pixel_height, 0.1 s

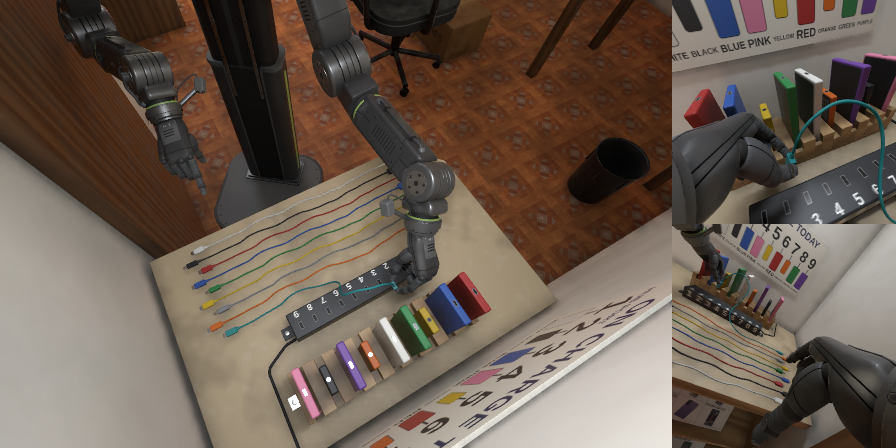R -265 618 401, 21 96 -21, 25 -26 -93, 60, tips 13 -11 103, 13 88 104, 5 36 63, -9 33 56, -18 33 50. L 121 664 190, -46 85 -26, -49 1 87, 4, tips 12 -29 104, 13 -53 106, 5 -37 56, -8 -35 49, -18 -34 45. Base. Camera 759, 1 90 43, 100 -1 0

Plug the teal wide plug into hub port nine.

R201173142500500500501t500500500i500501500m501500500r500500500l500500500 L364295096491500516496t501493498i501507498m500500500r500500500l500500500 B500500500
